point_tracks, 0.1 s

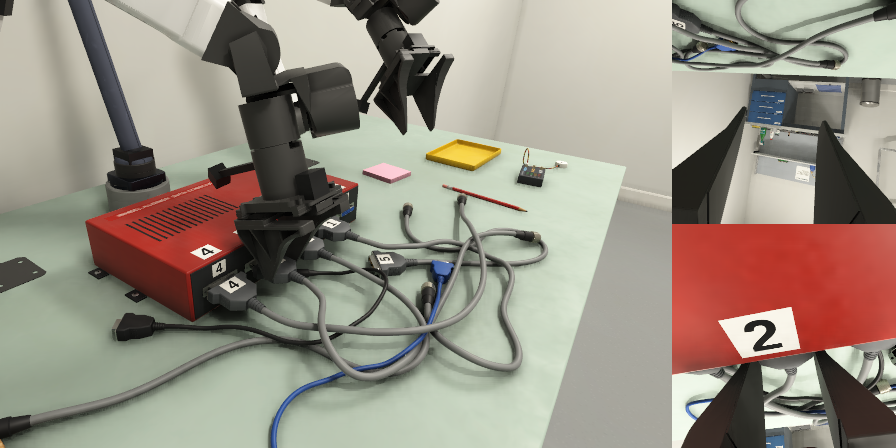R -71 50 553, 21 94 28, 56 -35 75, 40. L 135 -166 756, 38 87 -31, 86 -20 47, 57. Camera 334, 5 -89 -44
0: (252.6, 168.8, 0.520)
1: (261.0, 273.6, 0.530)
2: (293.0, 253.6, 0.575)
10: (385.9, 70.2, 0.792)
11: (432.3, 122.7, 0.774)
12: (397.2, 127.2, 0.738)

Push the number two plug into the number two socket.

0: (248.8, 168.0, 0.523)
1: (263.0, 270.6, 0.534)
2: (289.6, 254.0, 0.572)
10: (386.0, 70.1, 0.792)
11: (432.2, 122.6, 0.773)
12: (397.4, 127.2, 0.738)
